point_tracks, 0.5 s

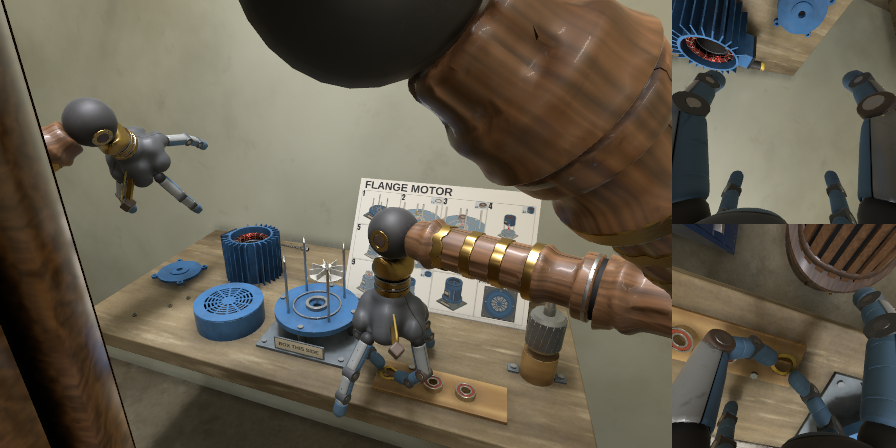R 97 273 754, 2 92 40, -67 -28 69, 27, tips 0 -25 162, 121 0 174, 0 22 161, -122 0 174. L -400 -114 970, 6 21 98, -72 69 -11, 195, tips 0 110 179, 110 0 179, 0 -110 179, -110 0 179. Base. Camera 569, -2 -92 -39
0: (389.8, 317.8, 0.706)
1: (397.7, 378.8, 0.738)
2: (378.3, 365.2, 0.770)
3: (0.000, -0.025, 0.162)
4: (0.121, 0.000, 0.174)
5: (0.000, 0.022, 0.161)
6: (-0.122, 0.000, 0.174)
10: (139.4, 156.4, 0.853)
11: (130.8, 206.2, 0.959)
12: (200.1, 144.4, 0.982)
13: (0.000, 0.110, 0.179)
14: (0.110, 0.000, 0.179)
15: (0.000, -0.110, 0.179)
16: (-0.110, 0.000, 0.179)
base: (0.000, 0.000, 0.000)

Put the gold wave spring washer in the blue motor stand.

0: (389.2, 249.2, 0.662)
1: (394.3, 315.6, 0.698)
2: (380.1, 307.7, 0.720)
3: (0.000, -0.022, 0.161)
5: (0.001, 0.018, 0.159)
6: (-0.121, 0.000, 0.174)
10: (139.3, 156.3, 0.853)
11: (130.7, 206.2, 0.959)
12: (200.0, 144.3, 0.981)
